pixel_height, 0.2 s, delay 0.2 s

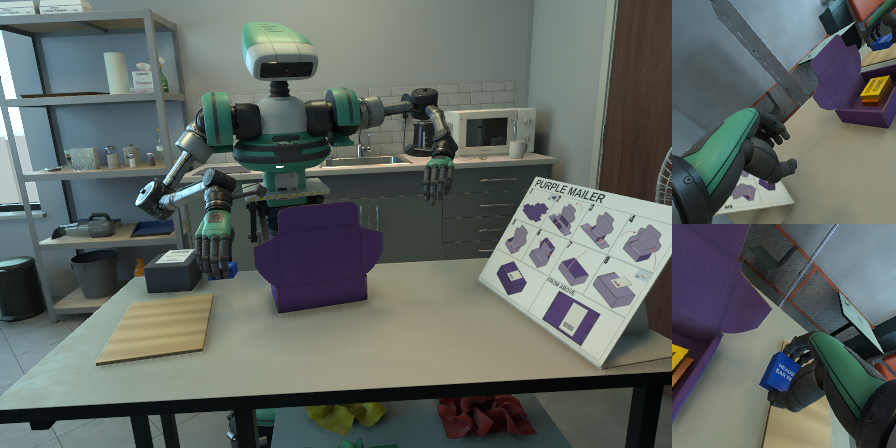R -273 347 959, 1 100 -10, 7 -10 -99, 54, tips 16 12 124, 21 80 125, 4 81 125, -13 80 122, -27 78 109. L 242 246 1152, -15 91 -40, 31 42 85, 32, tips 15 -24 124, 21 -70 125, 4 -70 125, -12 -71 121, -28 -73 109. Base. Camera 456, -1 25 97, 100 5 0

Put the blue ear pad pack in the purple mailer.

R264259114497491499485t500509499i500495500m500498500r500498500l500500500 L430198210t500500500l500500500 B500500500
